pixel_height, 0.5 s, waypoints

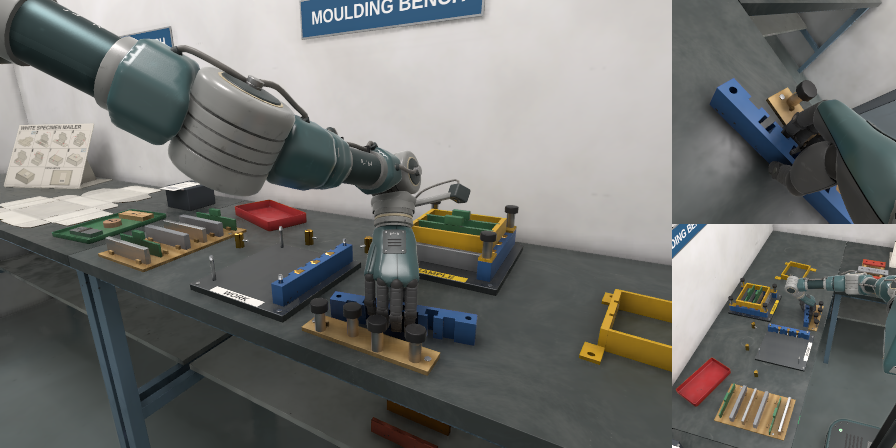R 94 328 548, 4 100 8, -15 8 -98, 17, tips 16 34 124, 21 69 126, 4 64 125, -13 62 122, -27 62 109. Base. Camera 347, -1 30 95, 100 3 0

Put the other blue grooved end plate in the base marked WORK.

R404302042520500492485t503536480i499476492m500489495r501493498l500500500 B500500500
